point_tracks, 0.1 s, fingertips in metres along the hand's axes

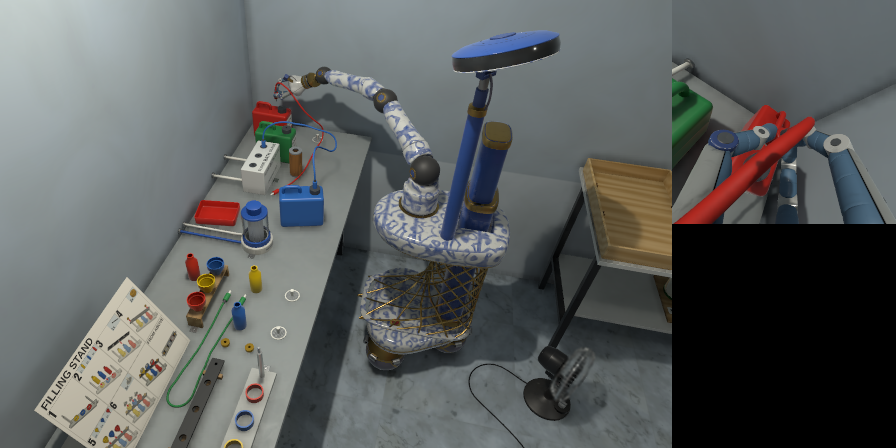R -265 -591 2353, -85 17 49, 20 -77 61, 9, tips 0 -17 145, 7 8 142, -3 9 143. Base. Camera 1415, 3 -73 -68
0: (298.0, 83.7, 2.294)
1: (275.4, 93.7, 2.345)
2: (277.1, 89.8, 2.362)
3 thumb: (0.000, -0.017, 0.145)
4 index: (0.007, 0.008, 0.142)
5 middle: (-0.003, 0.009, 0.143)
base: (0.000, 0.000, 0.000)

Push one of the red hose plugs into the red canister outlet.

0: (298.0, 83.8, 2.294)
1: (274.3, 96.2, 2.334)
2: (278.1, 87.4, 2.373)
3 thumb: (0.000, 0.023, 0.115)
4 index: (-0.028, -0.017, 0.101)
5 middle: (0.030, -0.017, 0.100)
